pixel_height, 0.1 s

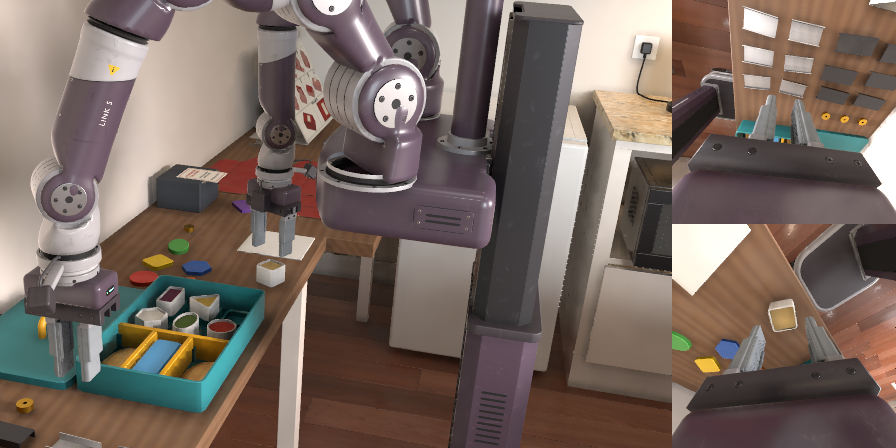R -85 589 1375, 0 100 -1, 79 -1 -61, 58. L -278 521 813, 1 100 0, -98 1 21, 24. Base. Camera 669, 2 37 93, 100 -6 0

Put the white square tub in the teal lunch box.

R270246073501499500500 L076365147 B500500500
